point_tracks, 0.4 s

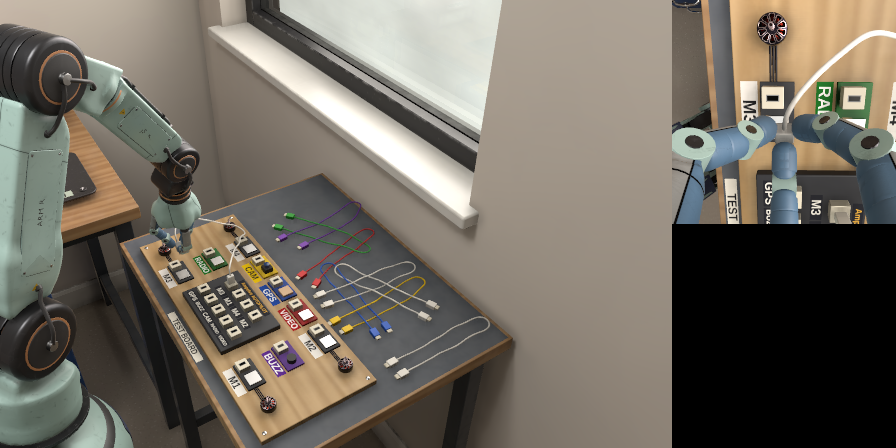R -330 39 1322, -14 65 75, 99 6 13, 12, tips 0 -14 146, 13 7 147, -10 6 147. Base. Camera 934, 0 -79 -61
0: (174.9, 203.4, 1.232)
1: (170.0, 241.4, 1.320)
2: (185.4, 242.2, 1.324)
3: (0.000, -0.014, 0.146)
4: (0.013, 0.007, 0.147)
5: (-0.010, 0.006, 0.147)
base: (0.000, 0.000, 0.000)

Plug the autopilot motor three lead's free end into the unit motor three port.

0: (172.3, 204.1, 1.239)
1: (170.3, 241.7, 1.328)
2: (180.0, 242.3, 1.331)
3: (0.000, -0.007, 0.143)
4: (0.005, -0.001, 0.142)
5: (-0.003, 0.001, 0.141)
